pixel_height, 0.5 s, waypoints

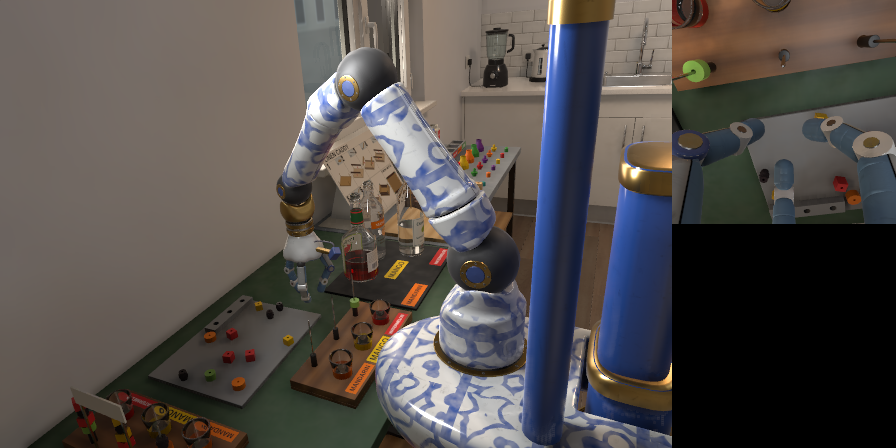R -116 573 973, 1 100 1, -92 1 -39, 38, tips 0 -27 146, 23 13 147, -23 13 146. Base. Camera 707, -4 39 92, 100 9 0

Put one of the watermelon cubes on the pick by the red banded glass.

R245340060500526501501t500500500i500500500m500500500 B500500500
